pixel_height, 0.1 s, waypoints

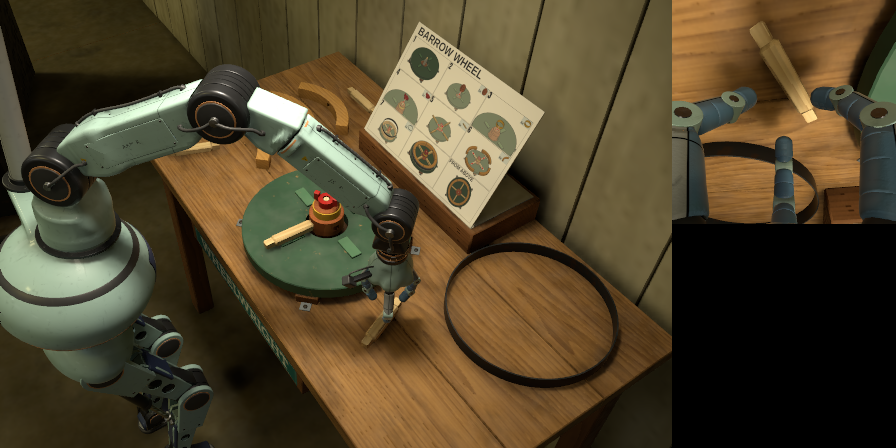R 104 1122 848, 0 100 1, 8 -1 100, 53, tips 0 -35 147, 30 17 147, -30 17 146. Base. Camera 1207, 0 73 69, 100 0 0

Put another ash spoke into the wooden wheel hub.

R385313046499500500501t500500500i500500500m500500500 B500500500
